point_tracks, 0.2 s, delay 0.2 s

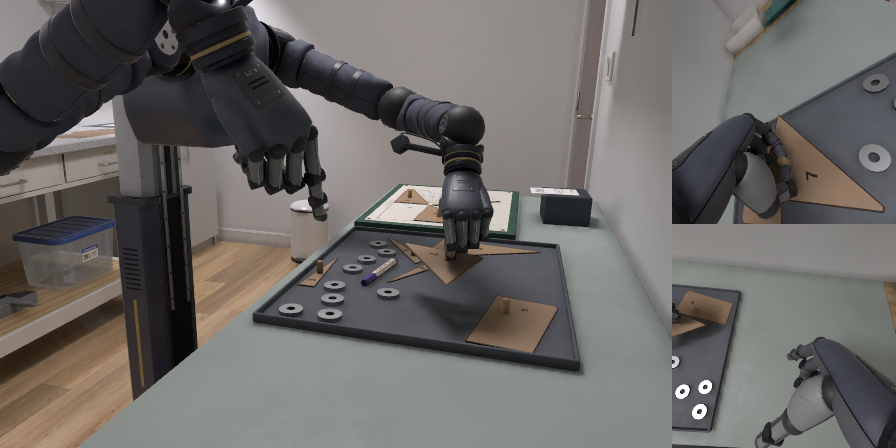R -60 -44 588, -8 67 74, 74 53 -41, 72, tips 15 -12 123, 15 106 124, 6 44 75, -10 40 66, -21 39 60. L 181 55 879, 0 97 26, 13 -26 96, 2, tips 18 -34 106, 19 -57 108, 7 -44 70, -10 -41 62, -22 -39 57. Base. Camera 363, 0 -97 -26
0: (278.8, 83.4, 0.500)
1: (248.4, 159.8, 0.607)
2: (309.8, 203.8, 0.569)
3: (0.015, -0.012, 0.123)
4: (0.015, 0.106, 0.124)
5: (0.006, 0.044, 0.075)
6: (-0.010, 0.040, 0.066)
7: (-0.021, 0.039, 0.060)
10: (454.3, 182.8, 0.848)
11: (449.7, 255.9, 0.889)
12: (450.7, 260.3, 0.868)
13: (0.018, -0.034, 0.106)
14: (0.019, -0.057, 0.108)
15: (0.007, -0.044, 0.070)
16: (-0.010, -0.041, 0.062)
17: (-0.022, -0.039, 0.057)
base: (0.000, 0.000, 0.000)

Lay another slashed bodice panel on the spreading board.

0: (279.2, 83.1, 0.500)
1: (248.7, 159.5, 0.607)
2: (310.0, 203.4, 0.570)
5: (0.006, 0.043, 0.075)
10: (457.7, 171.6, 0.924)
11: (453.1, 239.7, 0.964)
12: (454.2, 243.0, 0.944)
14: (0.019, -0.055, 0.107)
15: (0.007, -0.044, 0.071)
16: (-0.010, -0.040, 0.063)
17: (-0.021, -0.039, 0.057)
